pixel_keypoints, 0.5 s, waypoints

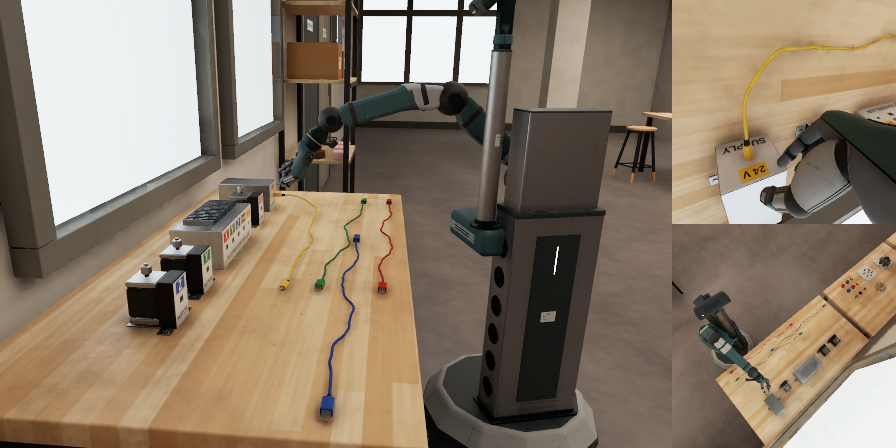R -170 -145 1610, -76 26 59, -6 88 -47, 16, tips 15 25 124, 15 68 125, 6 44 74. Base. Camera 439, 1 -96 -29

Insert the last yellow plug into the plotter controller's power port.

R473409501446416505444441497t499478502i499525502m500500500
